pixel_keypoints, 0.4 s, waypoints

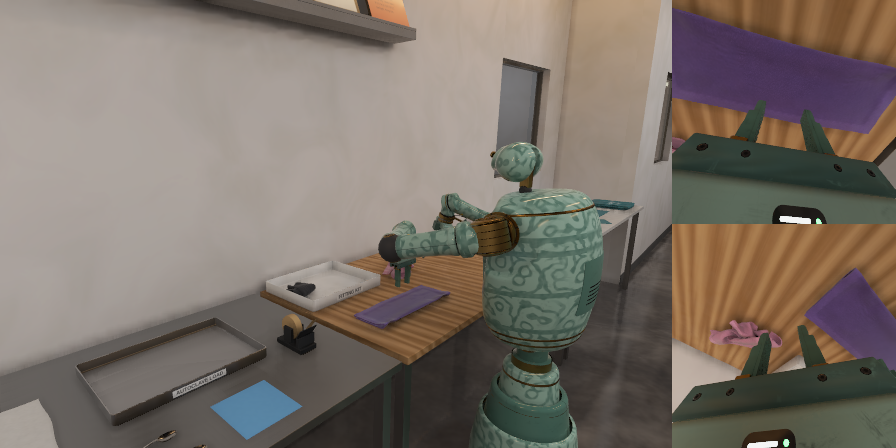R 456 96 1892, -17 90 40, 6 42 -91, 38. L 267 233 1702, 0 98 22, -72 16 -68, 50. Base. Camera 706, -1 -98 -22

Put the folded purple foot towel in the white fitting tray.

R607494500 L568567507561614504572606509 B500500500
